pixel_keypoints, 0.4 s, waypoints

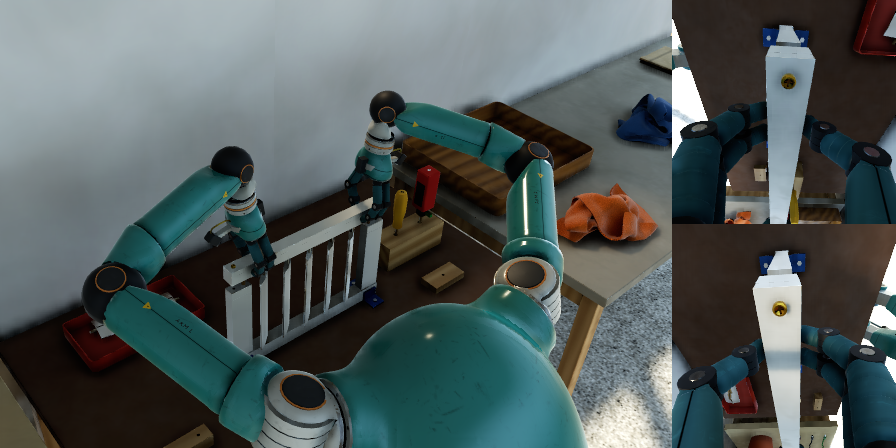R 56 -28 1585, -20 85 49, 65 49 -58, 22, tips 0 -20 145, 12 18 146, -12 18 146. L -157 72 1427, 8 72 69, -66 -49 58, 22, tips 0 21 144, 12 -18 146, -12 -18 146. Base. Camera 1935, 6 -80 -60

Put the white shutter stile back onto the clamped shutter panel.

R538409505521479502530488507t500527487i500478490m500479491 L406494504413556501421566507t500474488i500519492m500521492 B500500500
